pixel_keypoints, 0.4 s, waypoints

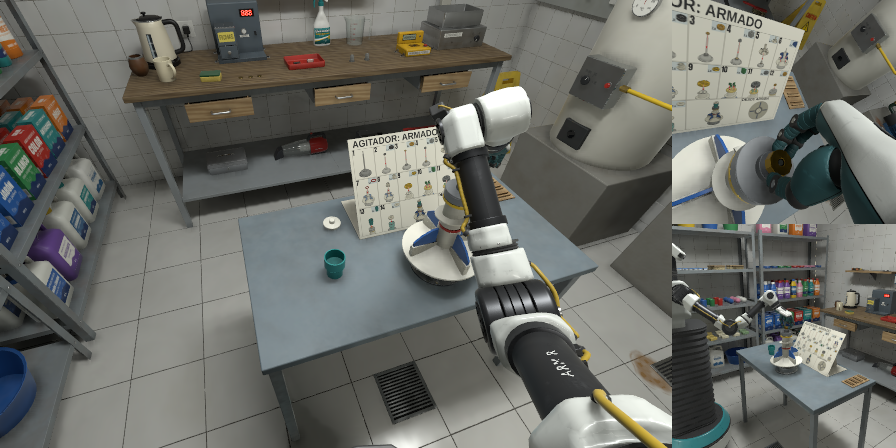R 294 -104 721, -2 71 70, 45 -62 64, 21, tips 15 29 124, 23 65 125, 7 65 125, -10 41 57, -21 41 52. Base. Head -18 42. Camera 733, 1 -72 -70

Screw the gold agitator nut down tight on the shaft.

R647354503624429517635428486t502520494i498490497m499490496r499501499l500500500 B500500500
